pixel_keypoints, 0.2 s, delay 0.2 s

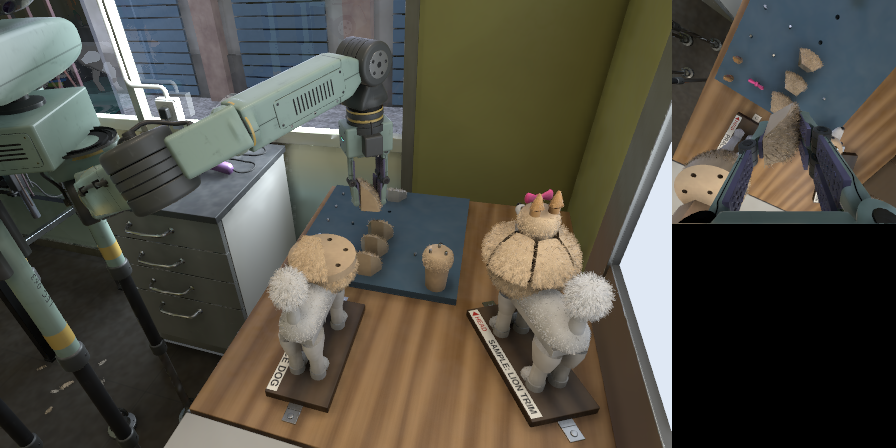R 60 -58 814, 7 82 57, 96 -21 18, 34. Base. Camera 631, -7 -82 -57

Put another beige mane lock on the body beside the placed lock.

R515355361505454387532457360 B500500500
